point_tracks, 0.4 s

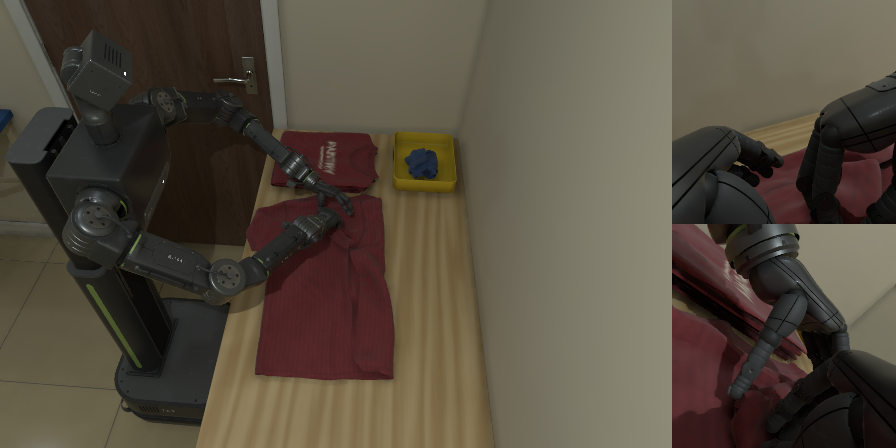R -25 5 1619, 16 40 90, 47 -83 29, 6, tips 12 30 105, 17 48 105, 3 48 105, -11 48 102, -23 51 92. L -5 -29 1630, 23 95 20, -93 16 32, 81, tips 13 11 103, 18 -90 104, 4 -90 105, -11 -90 102, -24 -88 86. Base. Camera 1265, 1 -65 -76
0: (319.8, 208.2, 1.511)
1: (324.9, 228.2, 1.616)
2: (328.8, 221.3, 1.623)
3: (0.012, 0.030, 0.105)
4: (0.017, 0.048, 0.105)
5: (0.003, 0.048, 0.105)
6: (-0.011, 0.048, 0.102)
7: (-0.023, 0.051, 0.092)
10: (324.3, 176.8, 1.606)
11: (318.6, 216.5, 1.646)
12: (348.5, 211.2, 1.613)
13: (0.013, 0.011, 0.103)
14: (0.018, -0.090, 0.104)
15: (0.004, -0.090, 0.105)
16: (-0.011, -0.090, 0.102)
17: (-0.024, -0.088, 0.086)
base: (0.000, 0.000, 0.000)

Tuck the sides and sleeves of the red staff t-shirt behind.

0: (322.8, 207.6, 1.536)
1: (325.8, 230.2, 1.635)
2: (329.7, 223.8, 1.645)
3: (0.013, 0.030, 0.104)
4: (0.018, 0.048, 0.105)
7: (-0.023, 0.050, 0.092)
10: (324.2, 176.8, 1.606)
11: (318.5, 216.5, 1.646)
12: (348.4, 211.2, 1.614)
13: (0.013, 0.010, 0.103)
